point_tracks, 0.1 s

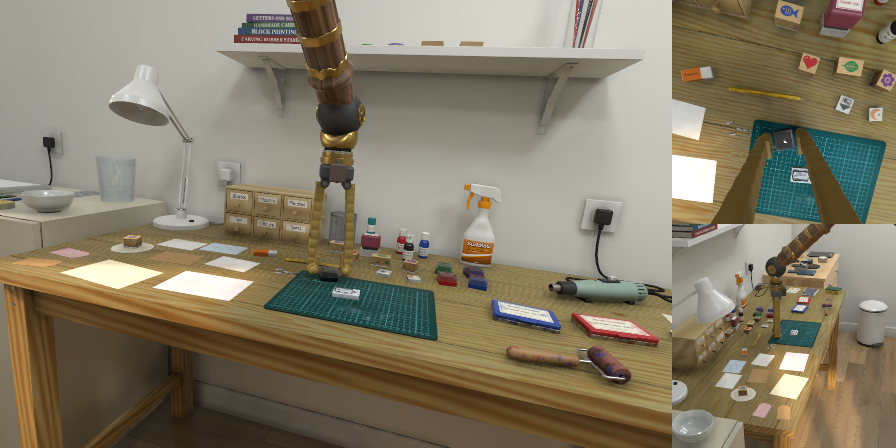R -15 90 794, -8 98 20, 99 6 9, 47. Camera 282, 8 -98 -20
0: (332.4, 210.0, 0.770)
1: (313.2, 263.1, 0.791)
2: (343.4, 264.5, 0.797)

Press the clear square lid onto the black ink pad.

0: (332.4, 210.0, 0.770)
1: (312.0, 263.0, 0.791)
2: (344.5, 264.6, 0.797)
